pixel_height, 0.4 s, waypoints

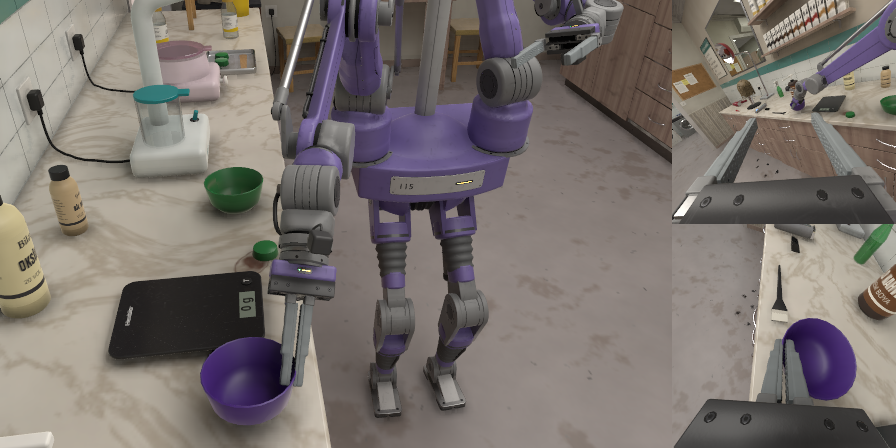R -55 550 503, -9 66 -74, -98 -20 -6, 3. L 341 309 969, -65 7 -75, -72 27 65, 80. Camera 619, 0 55 84, 100 0 0

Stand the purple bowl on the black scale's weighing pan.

R288363087499499499497 L542059309
